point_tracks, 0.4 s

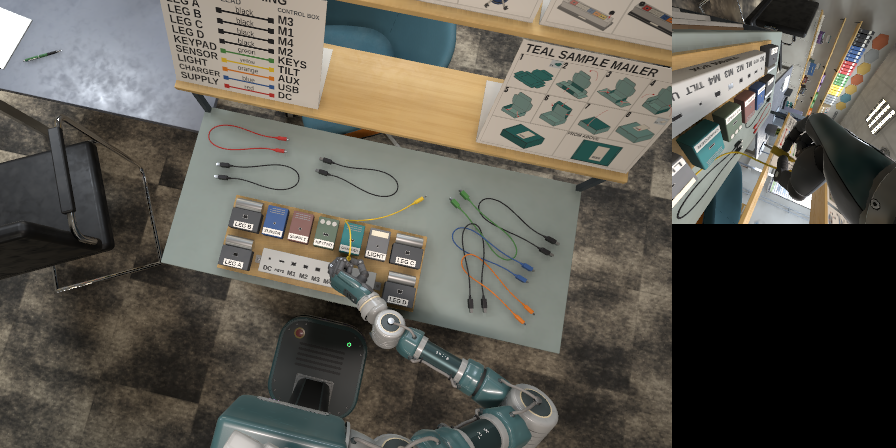R 32 83 1098, 9 -80 59, -100 -9 3, 1, tips 18 35 107, 19 56 108, 6 46 62, -10 44 56, -22 42 51. Base. Camera 2155, -1 -16 -99
0: (343.6, 297.3, 1.027)
1: (351.2, 255.7, 1.098)
2: (343.2, 254.9, 1.098)
3: (0.018, 0.035, 0.107)
4: (0.019, 0.056, 0.108)
5: (0.006, 0.046, 0.062)
6: (-0.010, 0.044, 0.056)
7: (-0.022, 0.042, 0.051)
base: (0.000, 0.000, 0.000)

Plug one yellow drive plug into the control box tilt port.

0: (342.3, 307.5, 1.105)
1: (343.9, 266.2, 1.171)
2: (336.5, 266.5, 1.171)
3: (0.020, 0.053, 0.096)
4: (0.022, 0.040, 0.095)
6: (-0.010, 0.043, 0.055)
7: (-0.022, 0.042, 0.050)
